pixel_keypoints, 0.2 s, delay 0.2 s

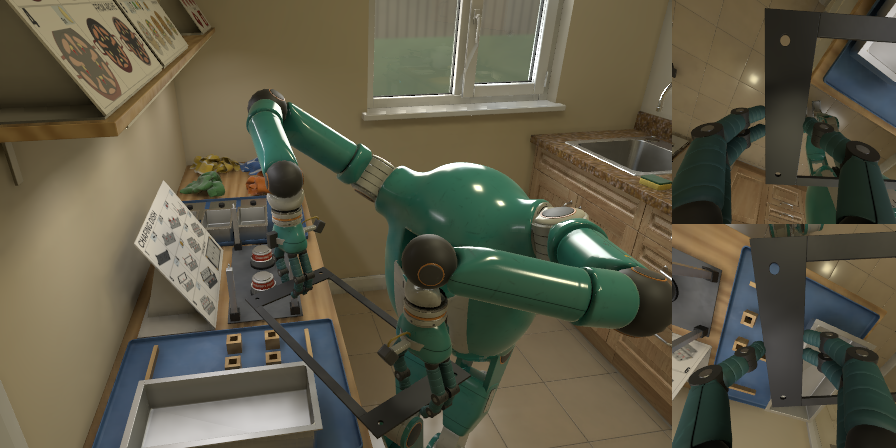R -92 127 1015, 3 90 43, 59 33 -74, 38, tips 0 -28 145, 12 27 146, -12 27 147. L 126 260 737, 2 90 44, -59 -35 73, 38, tips 0 29 145, 12 -26 147, -12 -27 146. Base. Camera 775, -1 -90 -43

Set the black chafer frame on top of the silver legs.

R451510503450579497461593508t500511497i500490498m500490498 L585654503571736495591761510t500488497i500509498m500509498 B475470404
